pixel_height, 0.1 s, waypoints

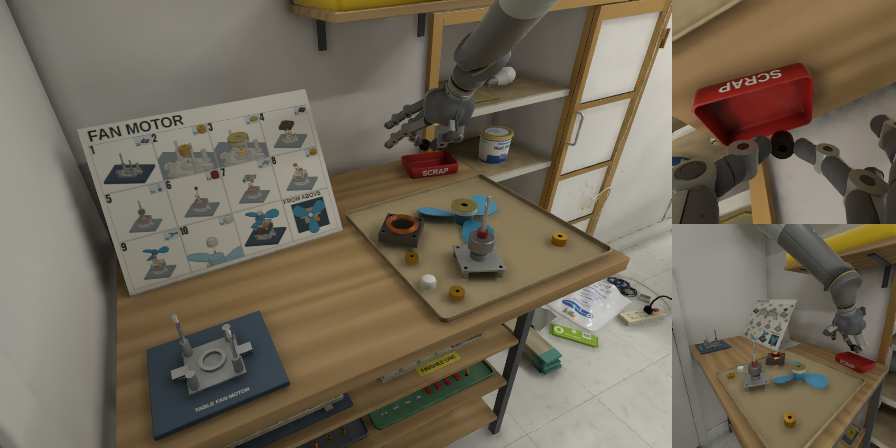R 208 403 983, -24 83 50, -96 -27 0, 21, tips 0 -25 175, 30 94 176, 0 20 178, -30 98 175. Base. Camera 488, -3 55 84, 100 5 0

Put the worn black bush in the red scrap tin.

R426141076502499500486t500506498i500500500m500490497r500501499 B500500500
